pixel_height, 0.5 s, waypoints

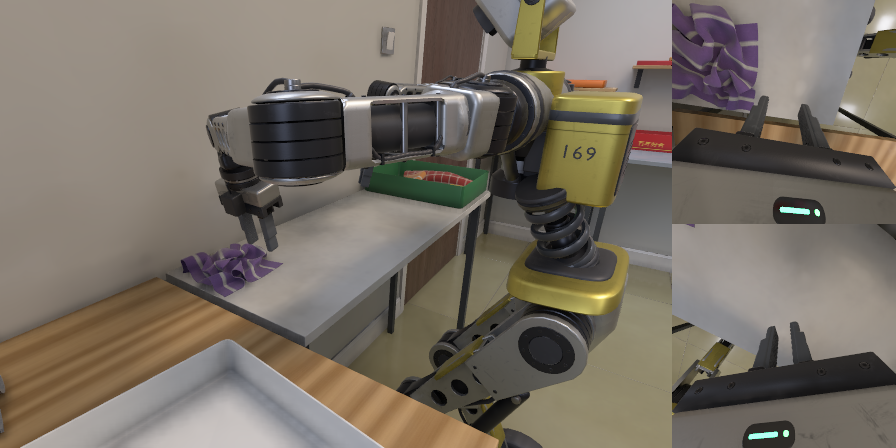R 73 262 1003, -18 98 -2, -12 0 99, 18. L -134 295 694, 15 97 19, 79 0 -61, 42. Base. Camera 413, 0 35 94, 100 -1 0

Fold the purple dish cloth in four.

R339193131497460508497 L243244109499500499500 B499500500
